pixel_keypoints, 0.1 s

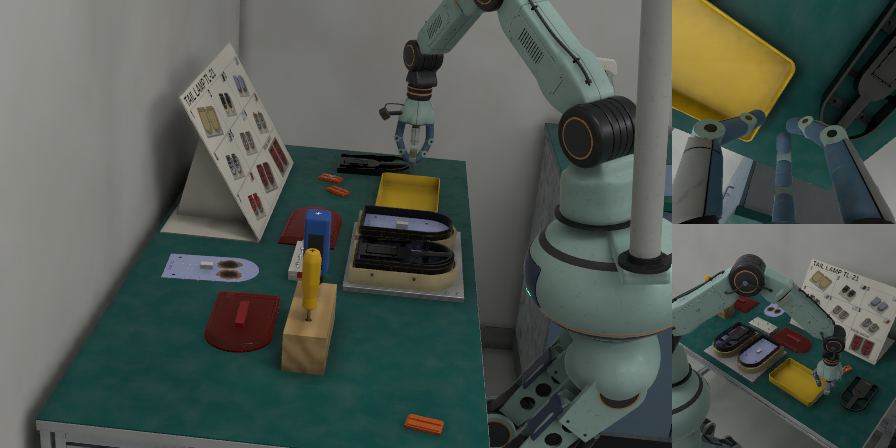R 186 -162 2370, -7 92 38, 9 -37 92, 21, tips 0 -33 147, 10 6 146, -10 6 146. Base. Camera 871, 6 -91 -40

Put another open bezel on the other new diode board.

R570323518565395520565389517t500500500i500500500m500500500 B500500500
